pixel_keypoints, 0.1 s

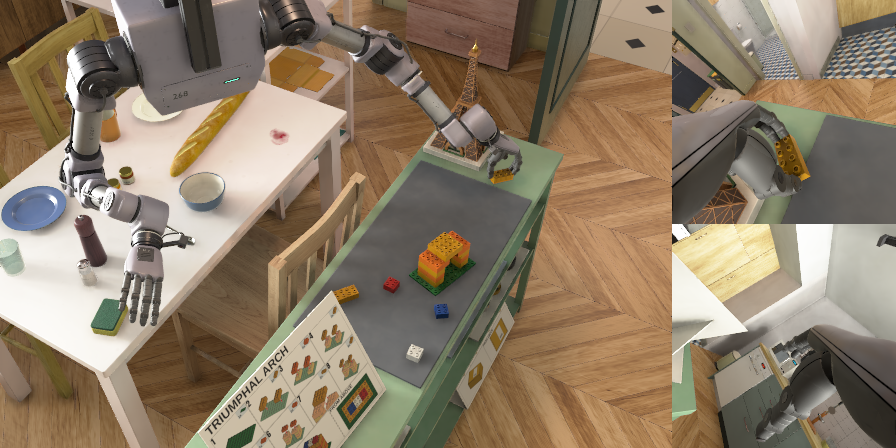R -392 185 1569, -16 99 5, 31 10 -95, 96, tips 15 -12 123, 26 105 124, 5 106 125, -16 106 122, -40 102 103. L 483 -150 2204, -2 75 66, -92 24 -30, 57, tips 13 -11 124, 24 -83 125, 5 -84 125, -12 -41 58, -27 -38 54. Base. Camera 2356, -3 -69 -72

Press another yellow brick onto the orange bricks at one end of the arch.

R320547500309623500313640500 L667376482649429485670424480t507453485i498524496m500524494r500500499l500500499 B500500500
